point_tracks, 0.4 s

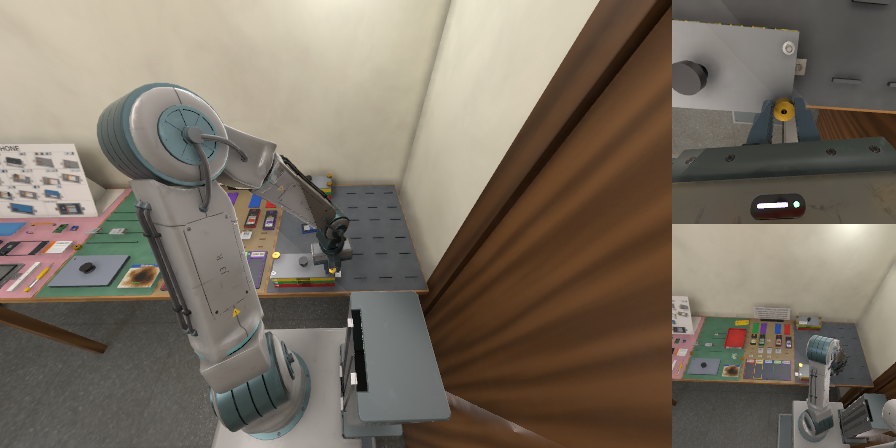R -12 143 708, 0 67 74, 98 -14 12, 23. Base. Head -91 47. Camera 704, 0 -68 -74
0: (330.8, 245.5, 0.620)
1: (324.6, 269.2, 0.706)
2: (337.9, 267.0, 0.711)
base: (0.000, 0.000, 0.000)
head: (-1.591, 0.827)

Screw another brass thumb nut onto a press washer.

0: (330.6, 245.9, 0.620)
1: (326.5, 265.0, 0.717)
2: (335.8, 272.2, 0.700)
head: (-1.590, 0.827)
